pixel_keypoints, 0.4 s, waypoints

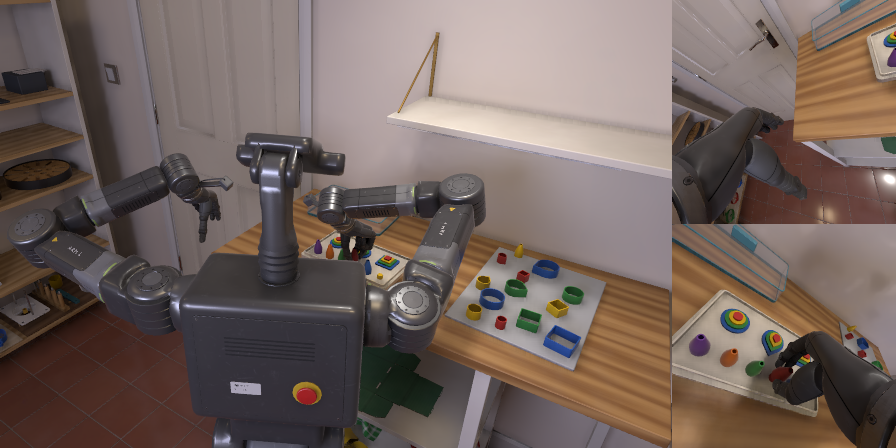R 50 87 1302, -2 88 48, 70 -33 63, 16, tips 15 30 124, 24 61 125, 7 62 125, -11 42 56, -22 41 51. L -335 7 1252, -2 87 49, -8 48 -87, 96, tips 15 12 123, 21 -106 124, 4 -106 125, -13 -107 122, -28 -104 102. Base. Camera 758, 2 -87 -49

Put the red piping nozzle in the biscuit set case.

R519489501514548504519544497t501512497i499494498m499495498r500500500l500500500 L368441500366519500380487500 B500500500
